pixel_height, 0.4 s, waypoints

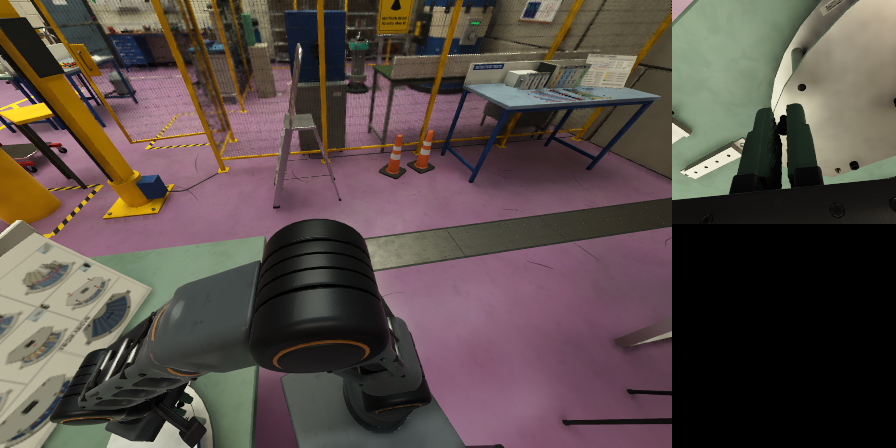R -300 541 60, -1 100 1, -25 1 -97, 9. Base. Camera 674, 0 71 71, 100 0 0

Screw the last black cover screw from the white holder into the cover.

R179419122499473499491 B500500500
